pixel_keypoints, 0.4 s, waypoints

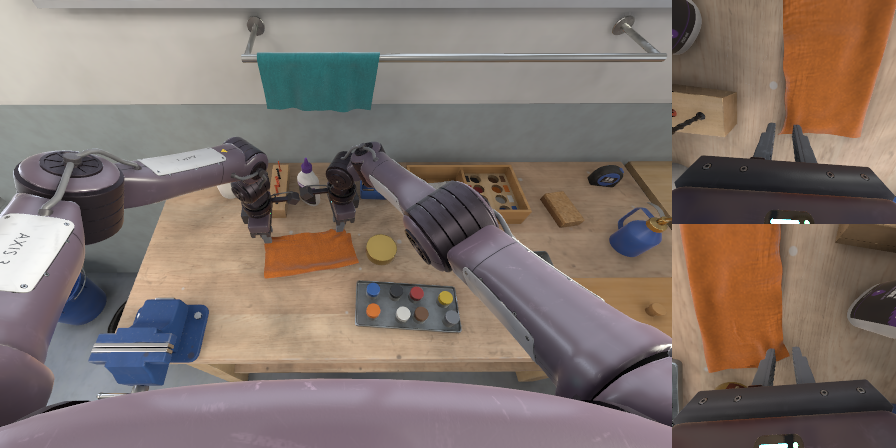R 6 -2 850, -6 57 82, -25 -81 54, 24. L -187 28 834, 0 55 83, 7 83 -55, 24. Base. Head 0 56. Camera 738, 0 -55 -83

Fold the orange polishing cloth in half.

R503464517502513515499494515 L426481514 B500500500
